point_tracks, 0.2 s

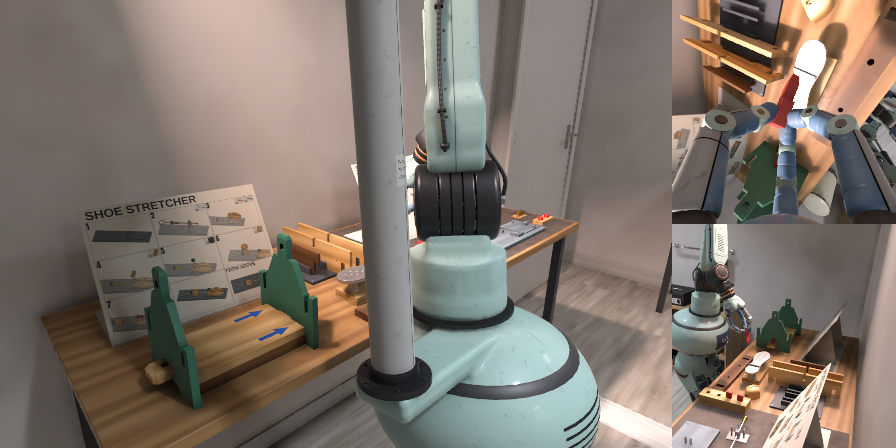R 148 -38 1057, -34 71 62, 37 71 -61, 6, tips 0 -15 146, 6 7 143, -5 7 143. Base. Camera 510, -1 -95 -30
0: (417.1, 169.6, 0.983)
1: (392.4, 204.2, 1.065)
2: (397.1, 211.4, 1.049)
3: (0.000, -0.015, 0.146)
4: (0.006, 0.007, 0.143)
5: (-0.005, 0.007, 0.143)
base: (0.000, 0.000, 0.000)

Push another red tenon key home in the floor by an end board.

0: (402.8, 163.7, 0.957)
1: (377.5, 200.7, 1.035)
2: (387.5, 209.4, 1.020)
3: (0.000, 0.010, 0.131)
4: (-0.015, -0.009, 0.126)
5: (0.016, -0.010, 0.125)
